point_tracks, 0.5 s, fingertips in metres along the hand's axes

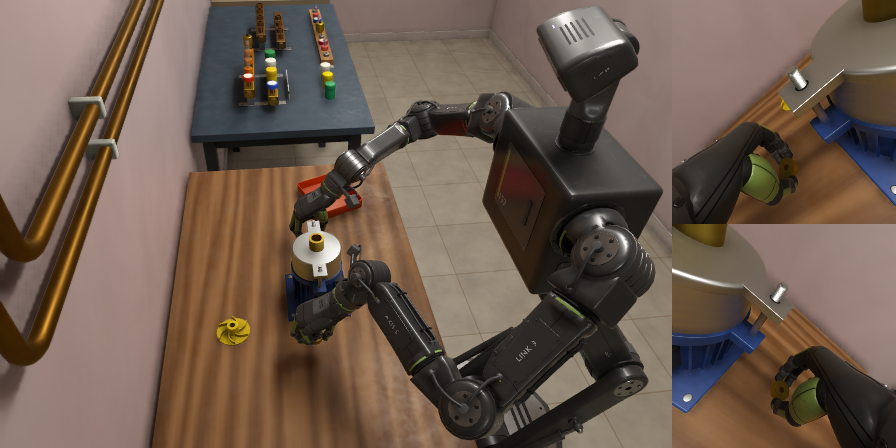R -66 30 1381, -2 75 66, -98 12 -16, 22, tips 15 29 125, 25 65 126, 6 65 125, -10 42 56, -22 42 51. L -45 241 1142, -2 75 66, 100 -3 6, 23, tips 15 -26 124, 24 -64 125, 6 -64 125, -10 -42 56, -22 -42 51. Base. Camera 1772, 2 -75 -66
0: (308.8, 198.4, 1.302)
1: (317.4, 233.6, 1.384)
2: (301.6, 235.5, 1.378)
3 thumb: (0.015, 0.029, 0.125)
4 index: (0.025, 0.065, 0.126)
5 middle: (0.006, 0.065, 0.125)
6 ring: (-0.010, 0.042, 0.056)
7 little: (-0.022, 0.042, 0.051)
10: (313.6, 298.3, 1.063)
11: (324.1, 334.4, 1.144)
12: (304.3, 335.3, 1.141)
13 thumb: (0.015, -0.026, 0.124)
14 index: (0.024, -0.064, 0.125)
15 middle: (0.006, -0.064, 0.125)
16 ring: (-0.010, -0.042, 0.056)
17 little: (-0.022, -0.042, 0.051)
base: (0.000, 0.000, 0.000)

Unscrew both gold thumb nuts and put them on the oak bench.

0: (309.9, 208.9, 1.326)
1: (315.2, 243.4, 1.407)
2: (305.1, 244.2, 1.403)
3 thumb: (0.016, 0.044, 0.121)
4 index: (0.023, 0.057, 0.124)
5 middle: (0.006, 0.058, 0.123)
6 ring: (-0.011, 0.043, 0.056)
10: (313.4, 309.7, 1.087)
11: (320.4, 344.3, 1.167)
12: (307.8, 345.4, 1.165)
13 thumb: (0.016, -0.039, 0.121)
14 index: (0.022, -0.057, 0.124)
15 middle: (0.005, -0.058, 0.123)
16 ring: (-0.010, -0.042, 0.057)
